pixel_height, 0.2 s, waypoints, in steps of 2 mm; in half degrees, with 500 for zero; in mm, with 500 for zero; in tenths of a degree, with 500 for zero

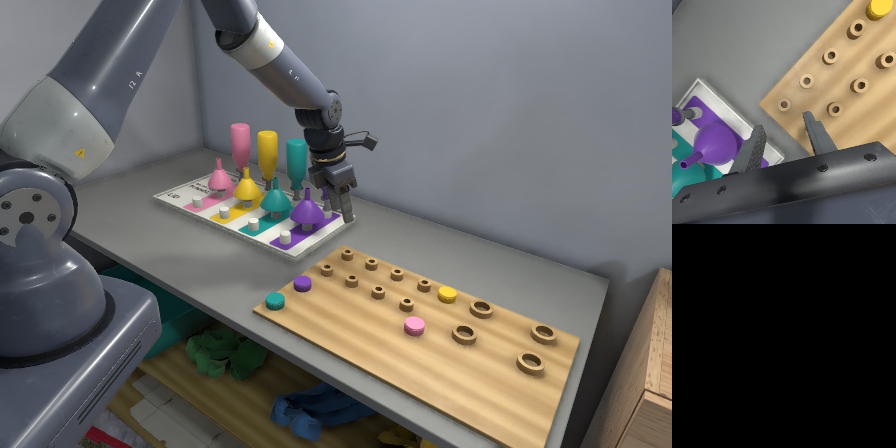R 31 433 867, 23 97 11, 43 0 -90, 49. Base. Camera 1326, 2 47 88, 100 -4 0

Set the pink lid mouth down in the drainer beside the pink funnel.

R355225441499511499500
